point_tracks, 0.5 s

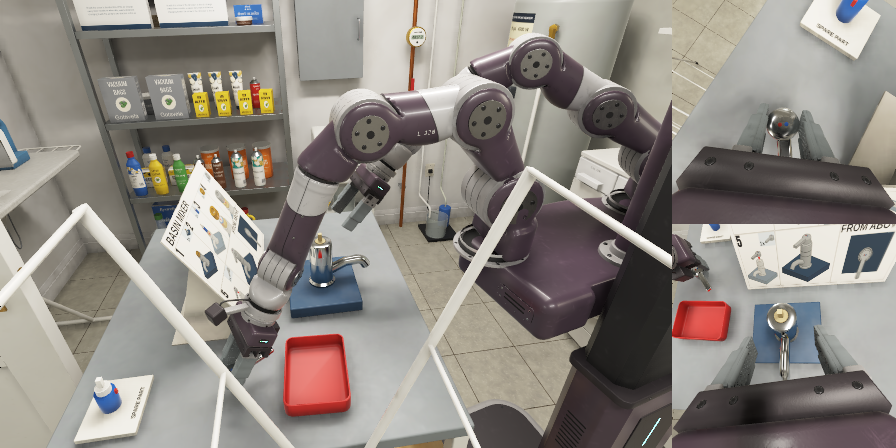R 18 -20 901, -60 76 24, -29 -49 82, 76. L -191 269 701, -44 87 21, -49 -43 76, 41. Base. Camera 643, -3 -86 -50
0: (375.0, 173.9, 0.872)
1: (349.3, 224.7, 0.862)
2: (336.8, 205.2, 0.941)
10: (256.0, 316.6, 0.677)
11: (225.3, 359.3, 0.725)
12: (235.0, 383.4, 0.678)
base: (0.000, 0.000, 0.000)

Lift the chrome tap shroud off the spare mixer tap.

0: (357.2, 183.8, 0.868)
1: (330.2, 234.3, 0.855)
2: (319.8, 214.6, 0.935)
10: (252.2, 337.8, 0.683)
11: (222.3, 381.5, 0.725)
12: (230.9, 402.5, 0.686)
